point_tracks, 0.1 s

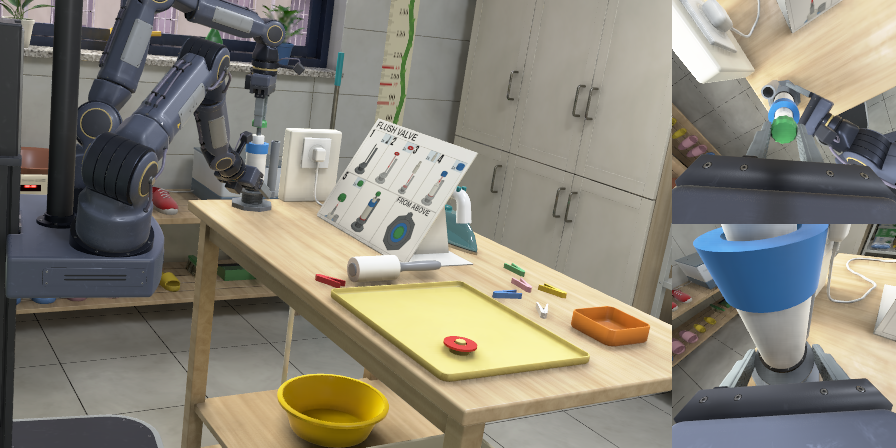R -218 -88 2271, 29 37 88, 89 22 -39, 79. L -196 -265 2225, -12 96 25, -10 24 -96, 35. Base. Camera 566, 12 -96 -26
0: (233.8, 169.8, 2.165)
1: (235.6, 185.5, 2.290)
2: (268.1, 193.4, 2.252)
10: (263.4, 72.9, 2.195)
11: (256.6, 121.2, 2.198)
12: (260.7, 118.4, 2.252)
base: (0.000, 0.000, 0.000)

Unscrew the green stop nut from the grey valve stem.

0: (233.7, 169.8, 2.165)
1: (237.4, 186.0, 2.288)
2: (266.2, 192.8, 2.254)
10: (263.5, 73.0, 2.195)
11: (259.9, 121.9, 2.194)
12: (257.6, 117.8, 2.257)
